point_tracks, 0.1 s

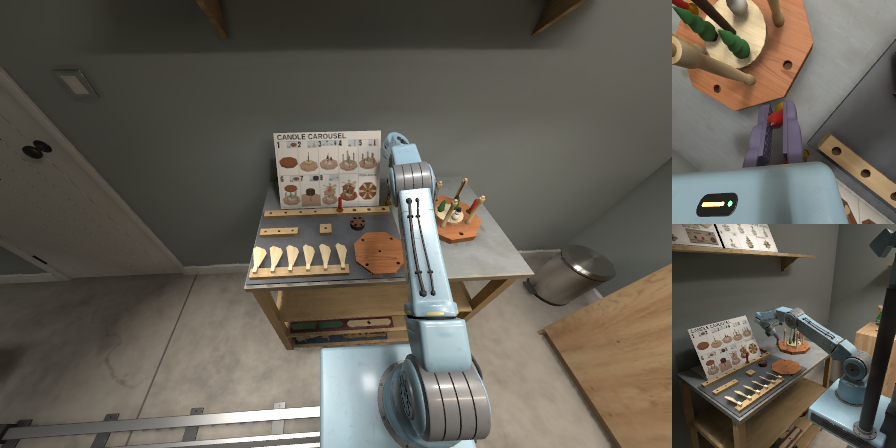R 301 -115 858, 48 82 31, -64 57 -52, 12. Base. Camera 661, 0 -68 -73
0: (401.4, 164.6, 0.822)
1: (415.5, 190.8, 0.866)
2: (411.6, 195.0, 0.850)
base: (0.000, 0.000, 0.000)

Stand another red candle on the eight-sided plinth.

0: (413.7, 162.0, 0.833)
1: (427.1, 186.4, 0.885)
2: (426.0, 189.3, 0.873)
